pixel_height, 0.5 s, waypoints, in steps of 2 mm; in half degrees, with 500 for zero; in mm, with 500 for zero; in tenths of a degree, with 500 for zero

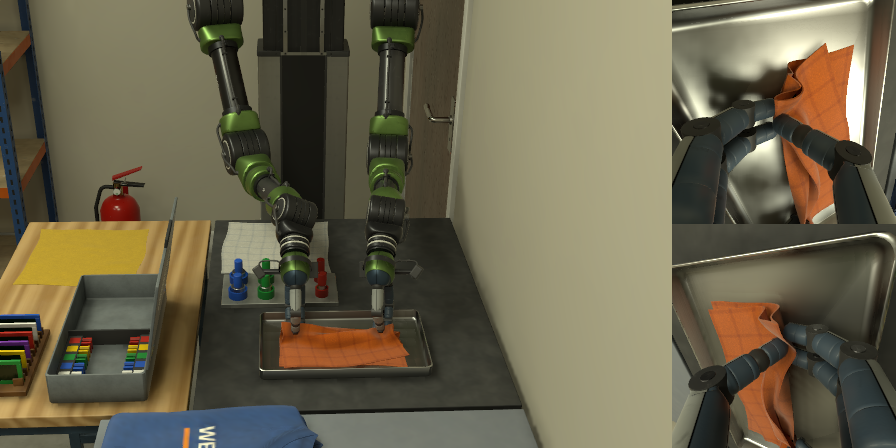R -60 1020 1495, 2 92 -40, -5 40 92, 0, tips 0 -5 141, 12 8 145, -12 8 145. L 111 1017 1498, 3 92 -40, -22 -38 -90, 0, tips 0 -1 140, 12 -13 145, -12 -12 146. Base. Camera 1868, 1 46 89, 100 -2 0

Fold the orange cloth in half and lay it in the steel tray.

R294325426500500500523t500484504i500511501m500511502 L380325427500500500523t500522506i500495501m500494501 B500500500
